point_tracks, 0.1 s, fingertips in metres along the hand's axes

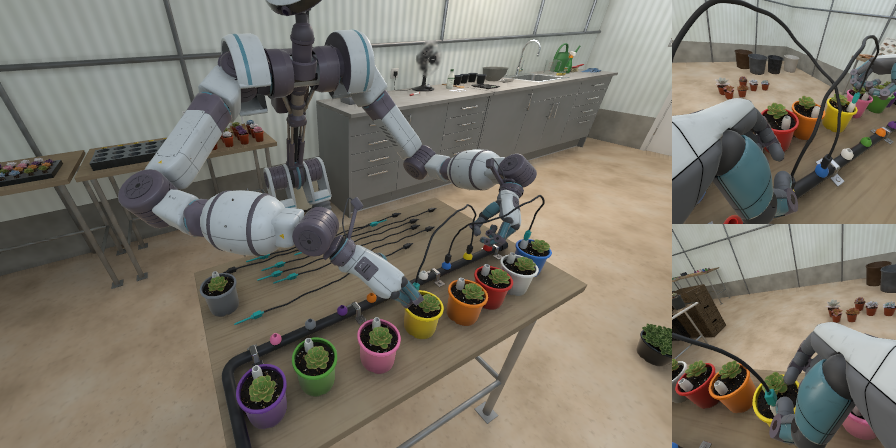R 163 147 698, 62 41 67, 47 50 -73, 10, tips 24 37 133, 26 79 135, 9 54 93. L 421 46 900, -62 71 33, -15 -52 84, 7, tips 24 -39 132, 26 -78 134, 8 -54 91. Base. Camera 637, -3 -84 -54
0: (378.9, 271.0, 0.617)
1: (402.0, 282.7, 0.709)
2: (410.3, 291.1, 0.687)
3 thumb: (0.024, 0.037, 0.133)
4 index: (0.026, 0.079, 0.135)
5 middle: (0.009, 0.054, 0.093)
10: (509.6, 209.1, 0.861)
11: (474.5, 236.1, 0.911)
12: (479.5, 241.2, 0.889)
13 thumb: (0.024, -0.039, 0.132)
14 index: (0.026, -0.078, 0.134)
15 middle: (0.008, -0.054, 0.091)
base: (0.000, 0.000, 0.000)

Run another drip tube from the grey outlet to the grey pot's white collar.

0: (369.1, 263.9, 0.613)
1: (387.2, 283.4, 0.705)
2: (395.1, 291.8, 0.684)
4 index: (0.026, 0.080, 0.136)
5 middle: (0.009, 0.054, 0.092)
10: (506.6, 199.1, 0.861)
11: (475.6, 229.0, 0.920)
12: (481.0, 234.2, 0.898)
13 thumb: (0.024, -0.037, 0.133)
14 index: (0.026, -0.080, 0.135)
15 middle: (0.008, -0.054, 0.093)
